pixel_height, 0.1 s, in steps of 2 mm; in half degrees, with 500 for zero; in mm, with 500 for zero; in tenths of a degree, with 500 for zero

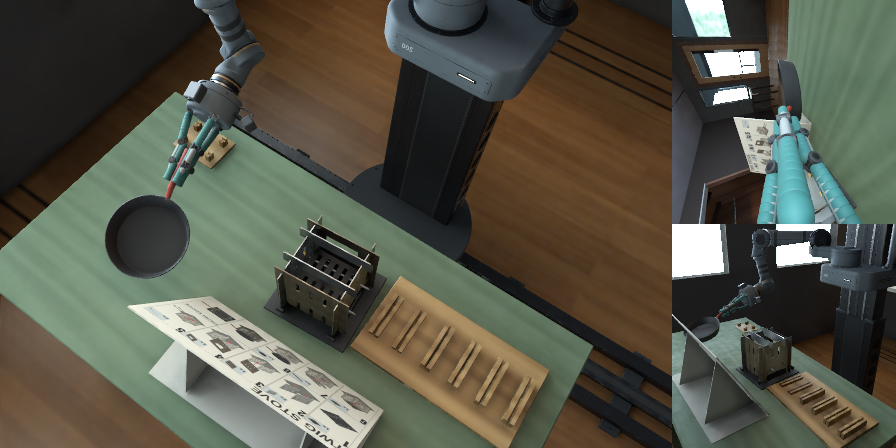R -288 1039 683, -41 30 -86, -48 73 49, 14. Base. Camera 1960, 3 87 49, 100 -3 0

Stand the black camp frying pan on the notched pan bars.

R177177458493491507486 B500500500
